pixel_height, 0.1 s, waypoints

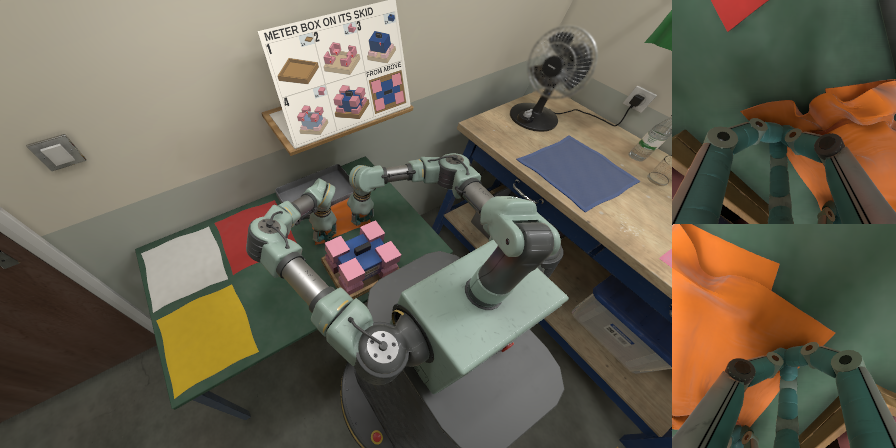R 84 976 731, -2 100 4, 43 4 -90, 0, tips 0 -1 147, 9 4 140, -2 7 147. L -48 978 660, 0 100 1, -47 -1 89, 0, tips 0 1 145, 8 -4 140, -2 -8 146. Base. Camera 993, 0 81 59, 100 0 0

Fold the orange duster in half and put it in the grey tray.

R359222012499500499528t500527480i485492490m530477470 L324239010499500500526t500476482i483509487m528523472 B500500500
